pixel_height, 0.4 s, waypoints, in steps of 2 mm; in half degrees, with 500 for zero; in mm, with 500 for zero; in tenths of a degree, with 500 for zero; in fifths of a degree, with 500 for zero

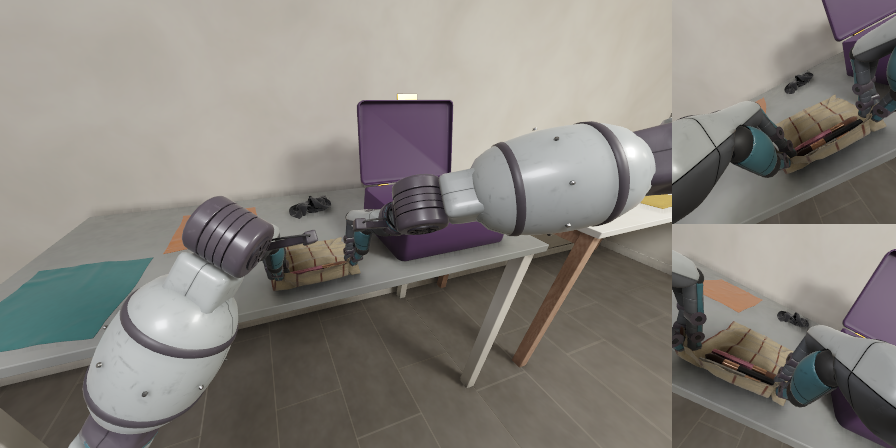R 40 352 498, -19 97 13, -29 -18 94, 0, tips 21 47 153, 31 61 154, 6 60 153. L -130 351 431, 8 97 22, 29 19 -94, 0, tips 21 -55 152, 37 -63 155, 5 -62 154. Base. Head -16 28. Camera 1215, 0 47 88, 100 0 0

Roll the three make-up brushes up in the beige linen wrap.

R351254431497500499501t502513496i499491497m500499499 L277271432497500499500t504476490i492518492m501506497 B500500500
